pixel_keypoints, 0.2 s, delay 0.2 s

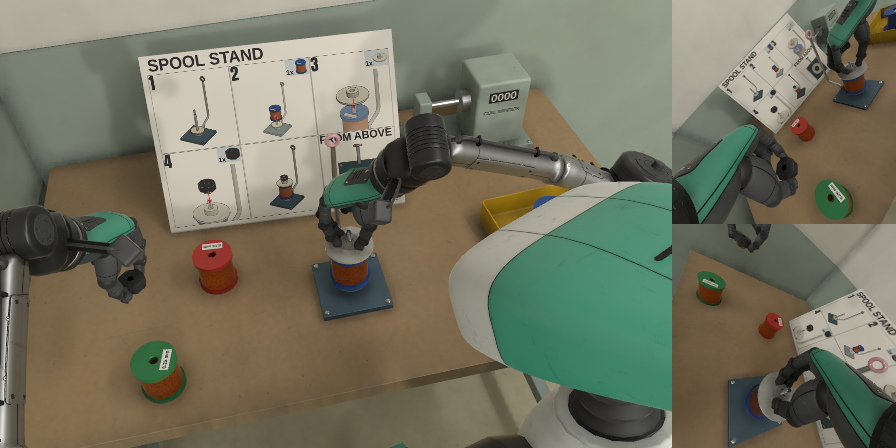R 20 23 918, 5 69 72, -90 -29 34, 18, tips 15 32 124, 23 62 125, 6 66 125, -10 43 56, -22 42 50. L -260 72 794, 6 69 72, -19 72 -67, 14, tips 15 -26 124, 15 -67 125, 6 -45 62, -10 -43 56, -22 -42 51. Base. Camera 795, -5 -69 -72

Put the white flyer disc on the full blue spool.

R509435503520528506506521500t501513496i499493498m500495498r500500500l501499500 L265485500292592506299573494t501487497i501512497m500500500r500501500l501500500 B500500500
